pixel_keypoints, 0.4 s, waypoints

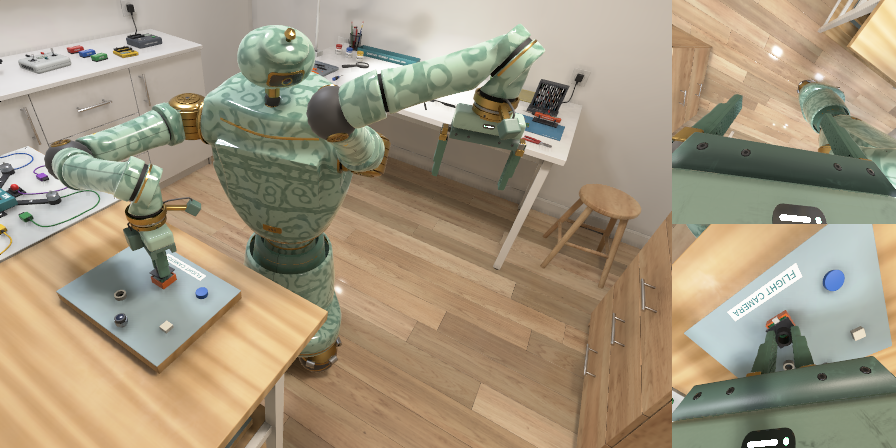R -365 89 829, -9 78 62, 64 52 -56, 21. L 244 -90 730, -9 77 63, -96 -23 14, 110. Base. Camera 694, 9 -77 -63

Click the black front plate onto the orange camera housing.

R314494503323555500327568506 L653334500596415500667437500 B500500500
